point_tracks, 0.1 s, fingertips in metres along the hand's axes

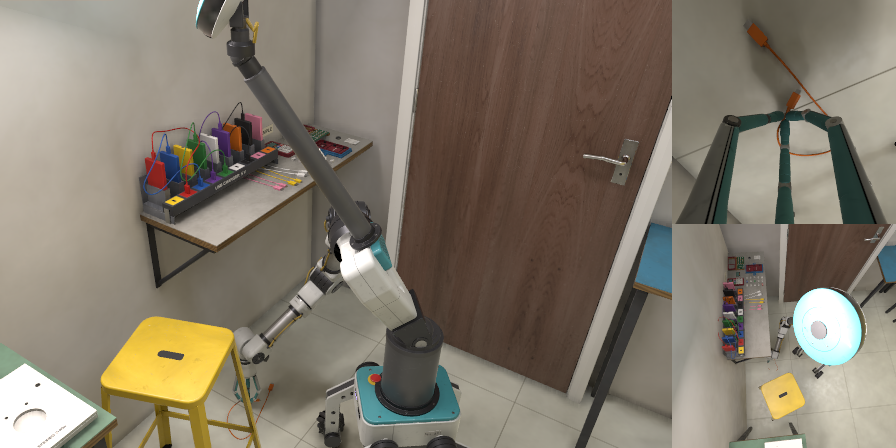R -330 655 2148, -4 85 52, 7 52 -85, 3, tips 0 -6 201, 6 6 201, -7 6 200. Base. Camera 1737, 4 -85 -52
0: (245.6, 374.9, 2.086)
1: (247.0, 395.5, 2.158)
2: (246.7, 400.3, 2.139)
3 thumb: (0.000, -0.006, 0.201)
4 index: (0.006, 0.006, 0.201)
5 middle: (-0.007, 0.006, 0.200)
base: (0.000, 0.000, 0.000)

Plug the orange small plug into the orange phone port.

0: (245.7, 374.4, 2.083)
1: (247.2, 395.3, 2.154)
2: (246.9, 399.5, 2.137)
3 thumb: (0.000, 0.001, 0.198)
4 index: (-0.001, 0.000, 0.198)
5 middle: (0.000, 0.000, 0.197)
